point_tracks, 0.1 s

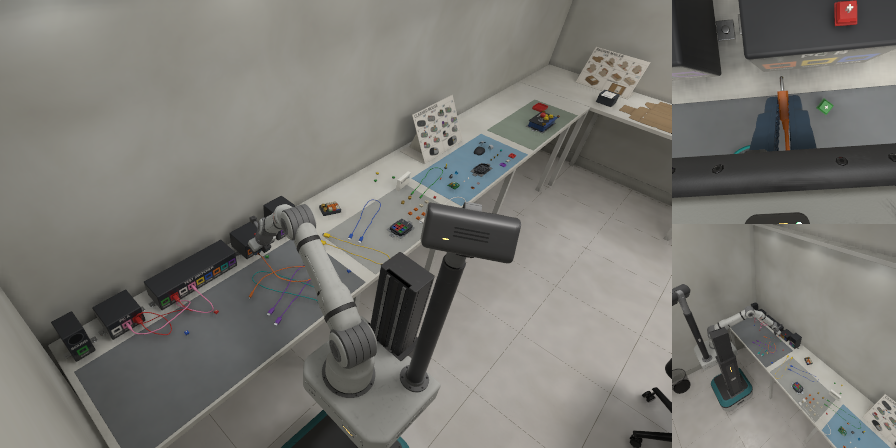R -342 118 1877, -34 48 81, 70 -44 56, 9. Base. Camera 1419, 6 -75 -66
0: (261.9, 237.9, 1.779)
1: (253.4, 251.8, 1.869)
2: (258.8, 248.7, 1.885)
base: (0.000, 0.000, 0.000)

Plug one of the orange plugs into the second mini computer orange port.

0: (261.7, 240.6, 1.793)
1: (254.1, 253.7, 1.884)
2: (257.8, 251.6, 1.896)
